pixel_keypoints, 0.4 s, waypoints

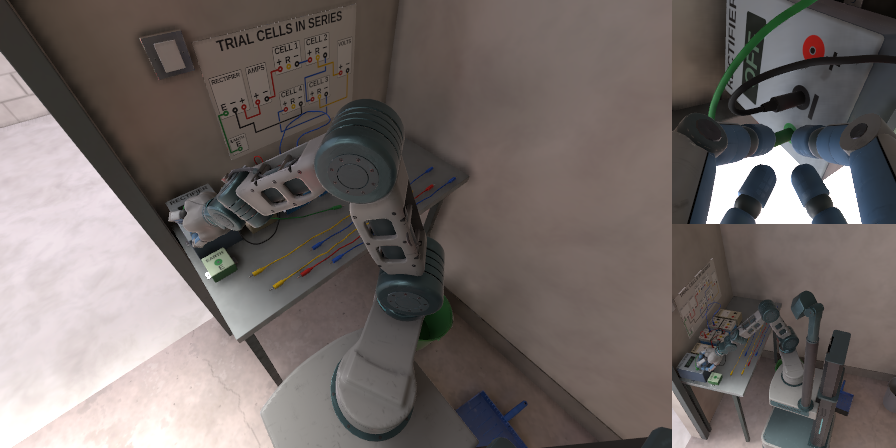R -354 -5 732, -64 11 76, -1 99 -15, 24, tips 0 -22 158, 21 0 158, 0 21 157, -22 0 158. Base. Head -34 50. Camera 696, 0 -64 -77

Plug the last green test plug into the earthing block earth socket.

R377470428372478456364496443t500501500i500500500m500500500r500500500 B500500500
